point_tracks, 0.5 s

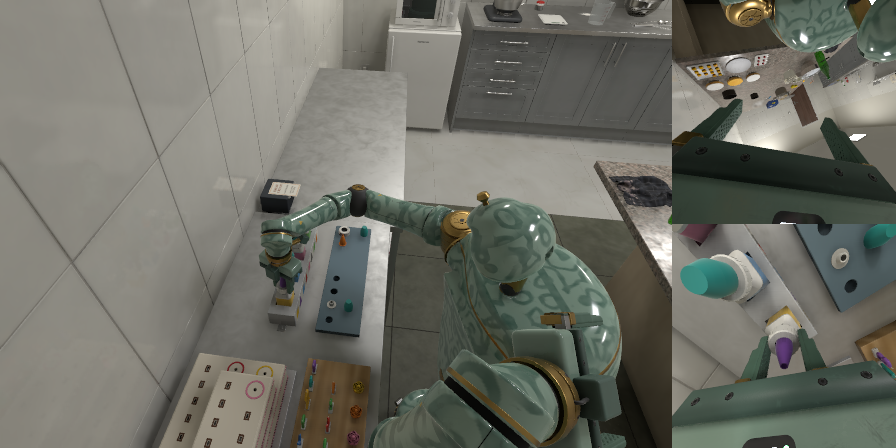R -150 176 1124, -1 72 69, 85 37 -37, 38. L 281 166 419, 81 11 58, -4 -97 24, 110. Base. Camera 1846, 0 -72 -69
0: (278.6, 256.7, 1.040)
1: (274.5, 280.1, 1.134)
2: (290.7, 288.8, 1.113)
10: (541.5, 394.4, 0.350)
11: (586.5, 315.9, 0.435)
12: (610.1, 445.6, 0.404)
base: (0.000, 0.000, 0.000)

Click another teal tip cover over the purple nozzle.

0: (279.1, 257.2, 1.042)
1: (273.7, 279.5, 1.139)
2: (293.1, 290.5, 1.111)
10: (541.8, 394.3, 0.350)
11: (586.7, 315.8, 0.435)
12: (610.3, 445.5, 0.404)
